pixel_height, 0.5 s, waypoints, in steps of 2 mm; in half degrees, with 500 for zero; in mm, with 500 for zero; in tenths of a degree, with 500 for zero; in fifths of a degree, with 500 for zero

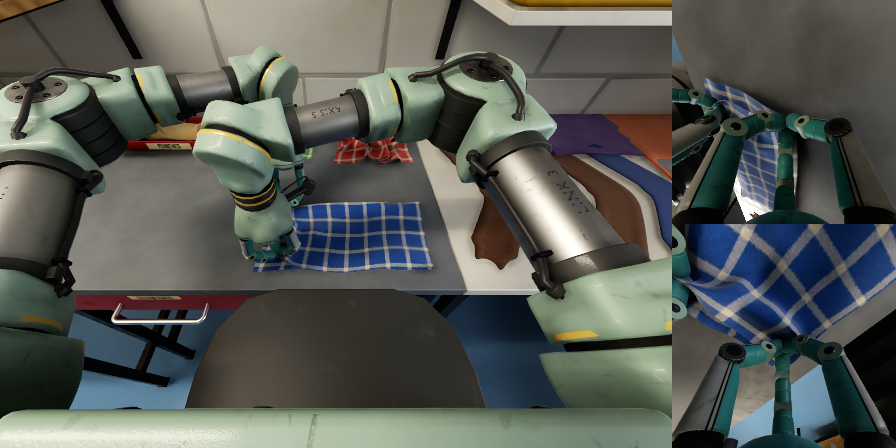R -113 406 252, 0 100 0, 19 0 -98, 0, tips 0 -7 142, 7 0 142, -9 3 143. L -114 402 368, -2 93 -37, -50 31 81, 1, tips 0 11 144, 7 -2 141, -8 -2 142. Base. Head 0 52. Camera 1207, 0 79 62, 100 0 0

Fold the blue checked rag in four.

R275251400500500500525t500484505i513512505m489509504 L282204402500500500514t500480486i476512482m524512480 B500501500
